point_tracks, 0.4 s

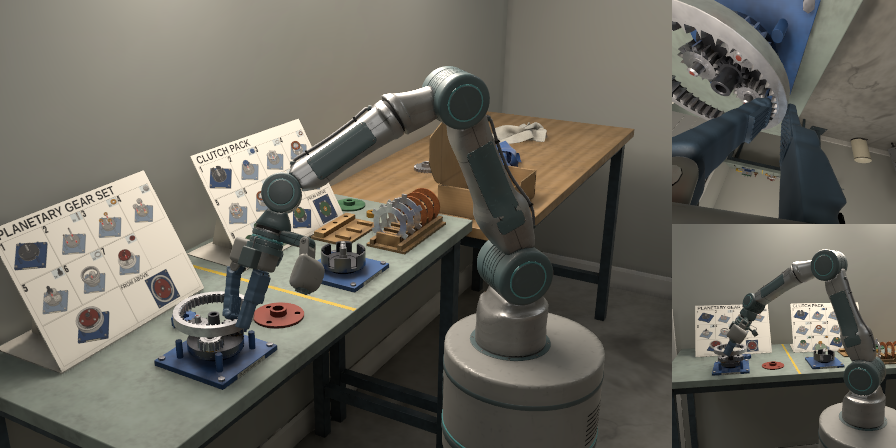R -175 180 1558, -30 95 -5, 80 22 -55, 16. Base. Camera 838, -2 -93 -36
0: (260.3, 258.3, 1.564)
1: (233.5, 317.5, 1.568)
2: (247.9, 323.0, 1.548)
base: (0.000, 0.000, 0.000)

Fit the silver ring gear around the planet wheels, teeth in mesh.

0: (261.6, 265.4, 1.570)
1: (237.1, 325.1, 1.570)
2: (245.0, 328.4, 1.559)
